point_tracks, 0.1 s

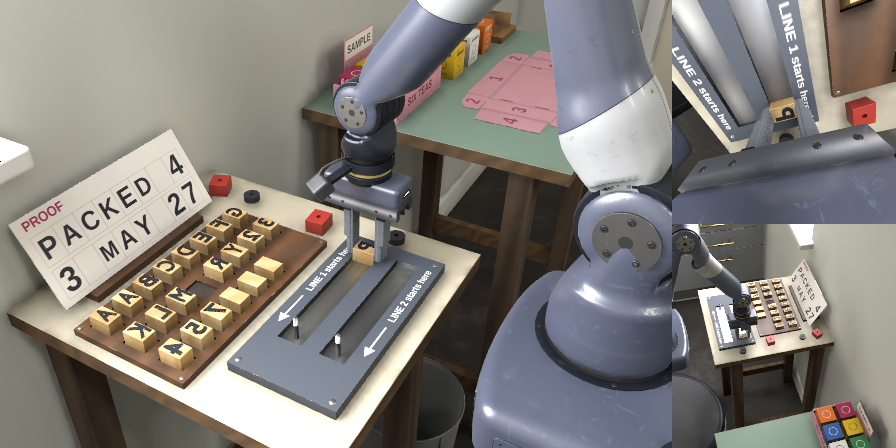R 43 33 967, 1 82 57, -86 -28 42, 33. Base. Camera 607, -1 -82 -57
0: (367.0, 173.1, 0.898)
1: (382.4, 251.8, 0.955)
2: (349.4, 240.6, 0.978)
base: (0.000, 0.000, 0.000)

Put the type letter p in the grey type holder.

0: (366.4, 174.0, 0.898)
1: (386.7, 254.2, 0.953)
2: (344.5, 239.9, 0.982)
base: (0.000, 0.000, -0.001)
